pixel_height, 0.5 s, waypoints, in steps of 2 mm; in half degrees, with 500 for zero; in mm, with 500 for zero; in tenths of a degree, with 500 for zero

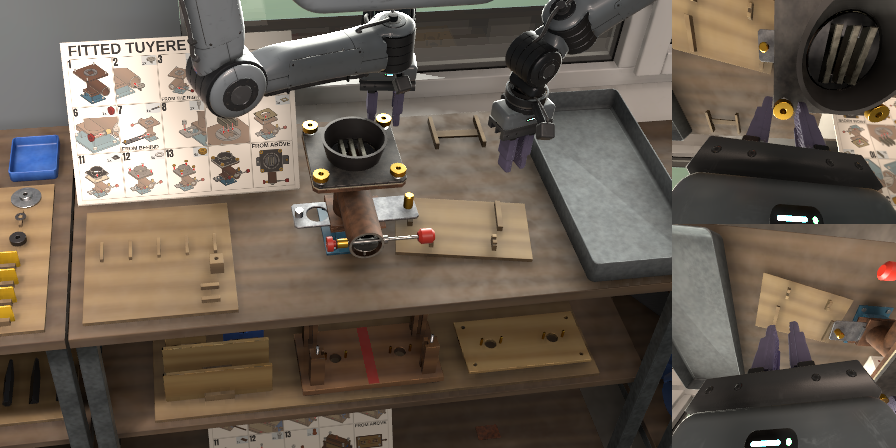R 345 1077 1290, 0 100 0, -91 0 -41, 18. L 126 1067 1389, 0 100 0, -100 0 -3, 33. Base. Camera 2075, 3 69 72, 100 -4 0

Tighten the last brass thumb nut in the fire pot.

R511159499 L382115504500459500467 B500500500
